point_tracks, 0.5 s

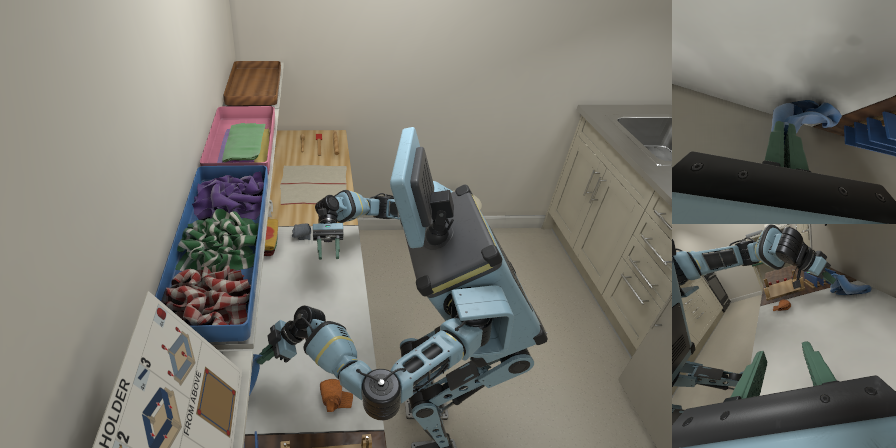R -26 112 1751, 4 86 -51, -100 3 -3, 50. L -225 405 1480, -72 63 30, 23 62 -75, 3. Base. Camera 1348, 2 -78 -62
0: (326.9, 225.4, 1.813)
1: (337.6, 254.2, 1.752)
2: (318.0, 254.7, 1.750)
10: (287.7, 335.4, 1.444)
11: (260.7, 360.9, 1.471)
12: (259.7, 354.5, 1.489)
base: (0.000, 0.000, 0.000)

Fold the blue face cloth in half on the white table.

0: (328.1, 226.8, 1.817)
1: (338.8, 255.3, 1.755)
2: (319.3, 255.8, 1.753)
10: (300.0, 318.3, 1.433)
11: (275.1, 344.1, 1.471)
12: (274.3, 337.3, 1.489)
